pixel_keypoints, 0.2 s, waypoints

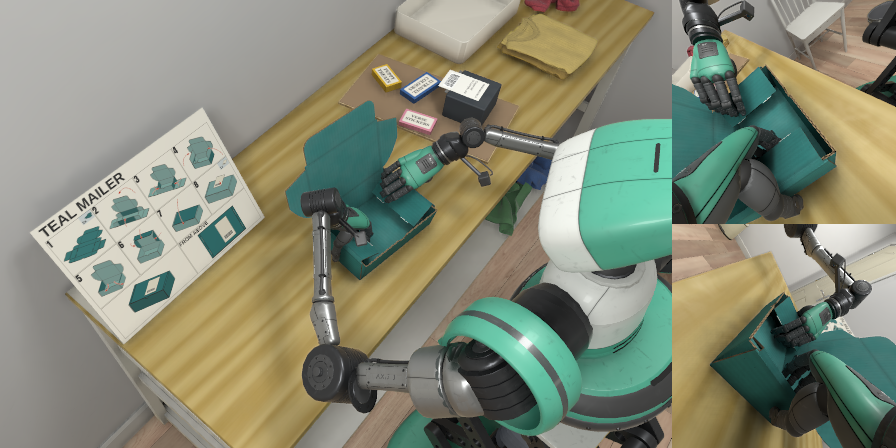R 147 -78 1421, -43 32 84, -72 44 -54, 43, tips 15 23 124, 21 83 126, 4 78 126, -12 68 122, -28 69 109. L 30 57 1349, -14 68 72, -74 41 -54, 61, tips 15 -8 124, 21 -85 125, 4 -83 125, -13 -80 121, -27 -87 109. Base. Camera 1149, 1 -59 -81

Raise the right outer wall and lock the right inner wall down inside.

R585432506566443506553458515t501506499i501495499m500498499r500507500l500508500 L521485506499551506523531504t501498500i499499500m500500500r500500500l501500500 B500500500
